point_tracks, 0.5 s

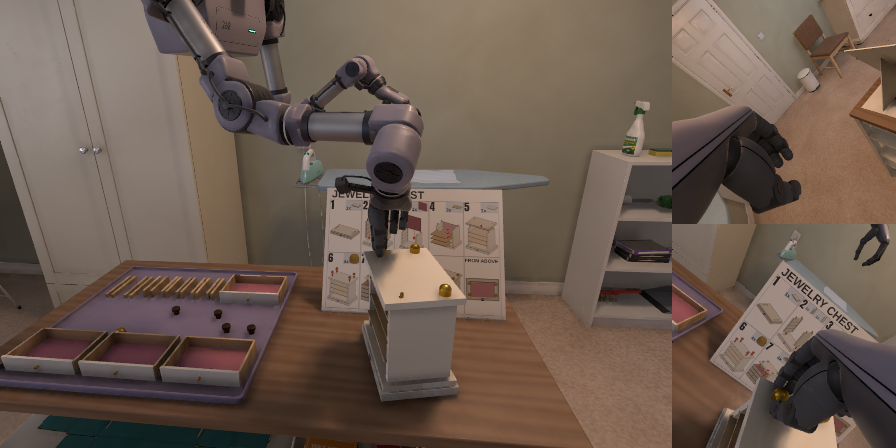R 84 45 741, 1 94 34, 9 -34 94, 13, tips 15 32 124, 22 59 125, 5 62 125, -11 40 66, -27 38 59. L 200 -309 1221, 14 92 37, -92 -2 40, 25, tips 15 -27 124, 22 -67 125, 5 -66 125, -13 -67 122, -32 -68 110. Base. Camera 1329, -2 -94 -35
0: (379.7, 186.5, 0.700)
1: (378.2, 249.5, 0.725)
2: (377.9, 242.8, 0.756)
3: (0.015, 0.032, 0.124)
4: (0.022, 0.059, 0.125)
5: (0.005, 0.062, 0.125)
6: (-0.011, 0.040, 0.066)
7: (-0.027, 0.038, 0.059)
10: (393.9, 88.4, 1.176)
11: (390.2, 128.0, 1.230)
12: (403.8, 126.9, 1.212)
13: (0.015, -0.027, 0.124)
14: (0.022, -0.067, 0.125)
15: (0.005, -0.066, 0.125)
16: (-0.013, -0.067, 0.122)
17: (-0.032, -0.068, 0.110)
base: (0.000, 0.000, 0.000)

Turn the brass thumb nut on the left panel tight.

0: (379.5, 186.0, 0.701)
1: (373.6, 246.2, 0.739)
2: (382.6, 244.5, 0.746)
3: (0.017, 0.047, 0.120)
4: (0.021, 0.051, 0.122)
5: (0.005, 0.054, 0.122)
6: (-0.011, 0.040, 0.060)
7: (-0.027, 0.038, 0.054)
10: (393.9, 88.4, 1.176)
11: (390.1, 128.0, 1.230)
12: (403.8, 126.9, 1.212)
14: (0.022, -0.067, 0.126)
